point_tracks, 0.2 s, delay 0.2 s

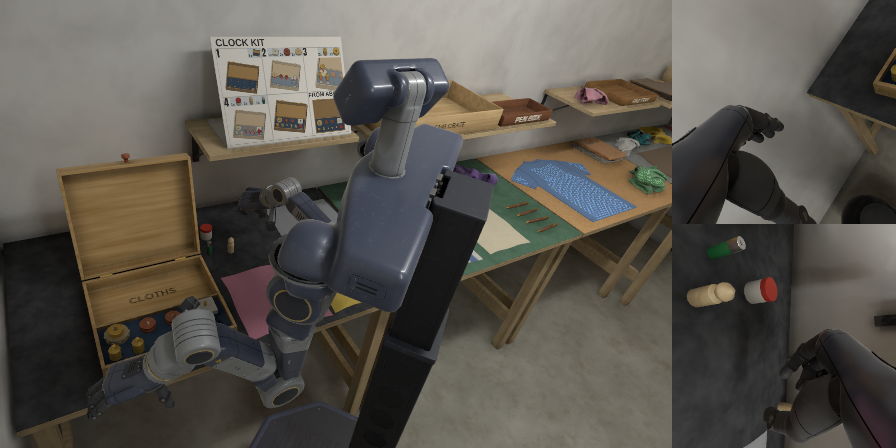R -272 -33 1521, -7 33 94, -98 -18 -1, 22, tips 15 21 124, 15 73 125, 7 44 74, -10 40 66, -21 39 60. L -362 319 836, -16 79 59, 99 9 14, 96, tips 15 12 123, 21 -106 124, 4 -106 125, -13 -107 122, -28 -104 102. Base. Camera 996, 15 -79 -59
0: (248.4, 199.3, 1.408)
1: (258.5, 214.2, 1.521)
2: (245.8, 211.9, 1.520)
3: (0.015, 0.021, 0.124)
4: (0.015, 0.073, 0.125)
5: (0.007, 0.044, 0.074)
6: (-0.010, 0.040, 0.066)
7: (-0.021, 0.039, 0.060)
10: (126.8, 359.3, 0.764)
11: (167.4, 401.4, 0.844)
12: (99.9, 399.2, 0.827)
13: (0.015, 0.012, 0.123)
14: (0.021, -0.106, 0.124)
15: (0.004, -0.106, 0.125)
16: (-0.013, -0.107, 0.122)
17: (-0.028, -0.104, 0.102)
base: (0.000, 0.000, 0.000)

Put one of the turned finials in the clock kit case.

0: (244.1, 189.0, 1.478)
1: (254.1, 203.7, 1.591)
2: (242.0, 201.5, 1.591)
4: (0.015, 0.072, 0.125)
10: (126.8, 359.2, 0.765)
11: (167.4, 401.3, 0.844)
12: (99.9, 399.2, 0.827)
